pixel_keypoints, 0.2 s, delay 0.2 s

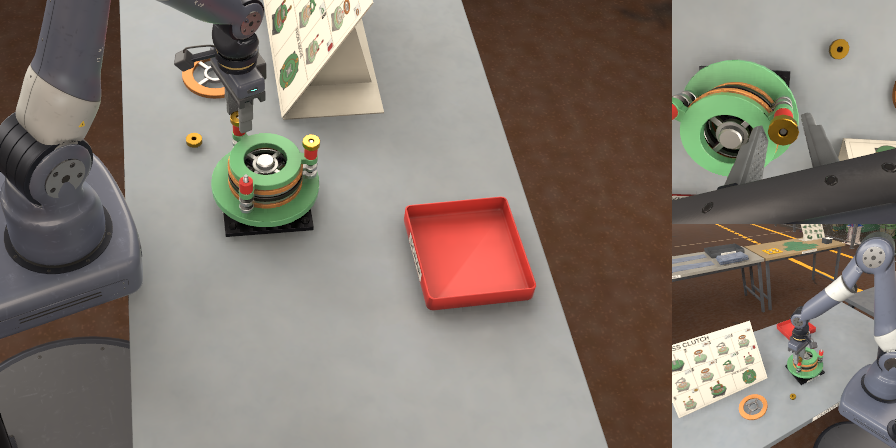R -162 -181 1873, -4 64 77, -48 -69 55, 38. Base. Camera 2277, 5 -64 -77

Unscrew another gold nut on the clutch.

R401257500401355498406319501 B500500500
